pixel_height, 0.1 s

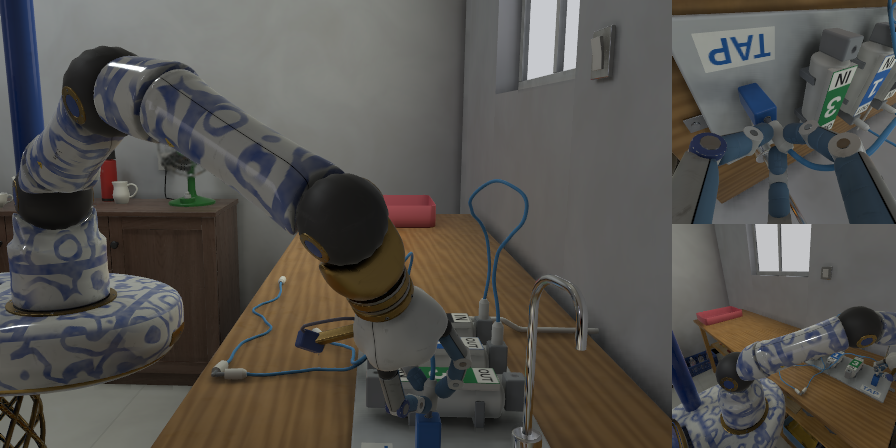R 98 280 599, 37 79 48, 48 -61 64, 14, tips 0 -20 147, 13 1 145, -13 1 145. Base. Camera 384, 0 17 98, 100 1 0

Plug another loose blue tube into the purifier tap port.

R427390097500500500486t500500500i480497489m520497490 B500500500
